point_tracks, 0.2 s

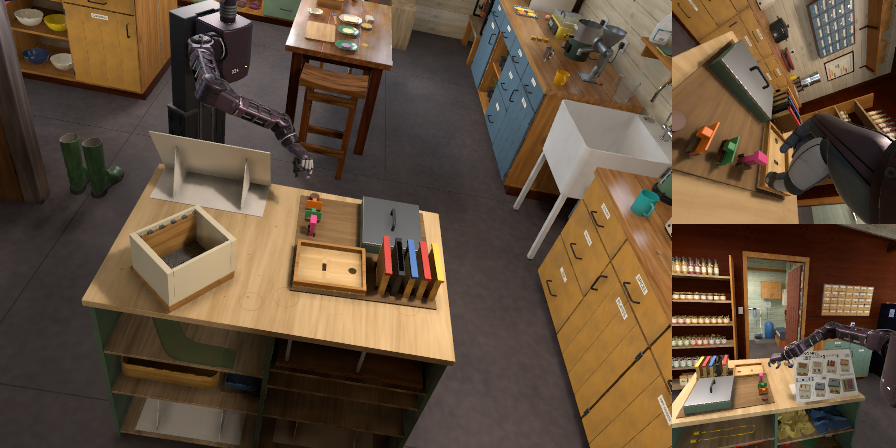R -122 -176 1916, -10 97 23, 93 17 -31, 18, tips 13 18 104, 13 59 105, 5 36 63, -8 34 55, -18 32 50. Base. Camera 1327, 17 -74 -65
0: (304.1, 141.1, 1.888)
1: (296.4, 173.6, 1.922)
2: (305.9, 175.1, 1.910)
3: (0.013, 0.018, 0.104)
4: (0.013, 0.059, 0.105)
5: (0.005, 0.036, 0.063)
6: (-0.008, 0.034, 0.055)
7: (-0.018, 0.032, 0.050)
base: (0.000, 0.000, 0.000)

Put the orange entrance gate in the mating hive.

0: (310.3, 146.5, 1.933)
1: (302.3, 178.6, 1.953)
2: (310.1, 179.7, 1.948)
3: (0.013, 0.019, 0.104)
4: (0.013, 0.058, 0.105)
5: (0.005, 0.036, 0.062)
6: (-0.008, 0.034, 0.056)
7: (-0.018, 0.033, 0.050)
